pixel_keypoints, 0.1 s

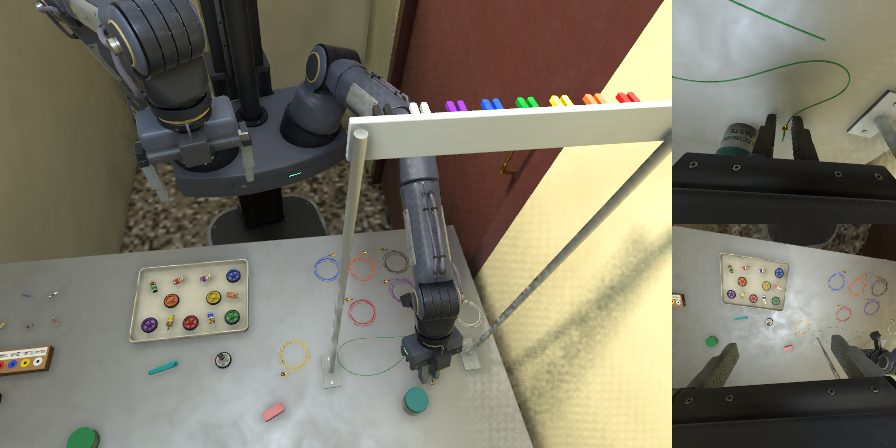R -184 -61 587, -5 58 82, 94 -26 24, 110. L 194 314 862, 7 81 59, 94 -26 23, 18. Base. Camera 893, 5 -58 -82

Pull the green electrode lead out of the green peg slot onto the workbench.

R349335500 L595667500600717501581728499 B500500500
